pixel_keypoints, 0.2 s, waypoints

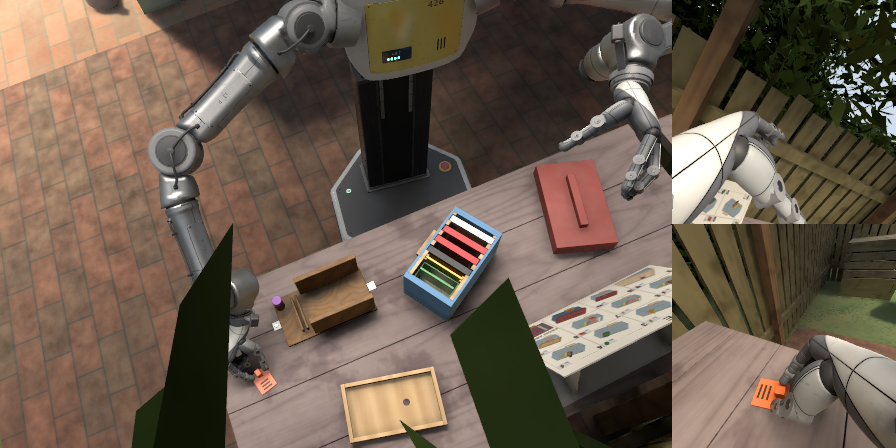R -194 361 1391, 54 69 48, -79 61 1, 13, tips 15 30 135, 17 71 136, 7 47 80, -11 43 71. L 413 -95 901, -70 71 8, -57 -63 52, 104, tips 9 10 133, 25 -112 135, 6 -113 135, -11 -113 131. Base. Camera 1405, -11 -43 -90

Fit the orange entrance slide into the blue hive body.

R389675500424714500416723500t501501500i500498500m500500500r500500500 L814327500727377500790444500 B500500500
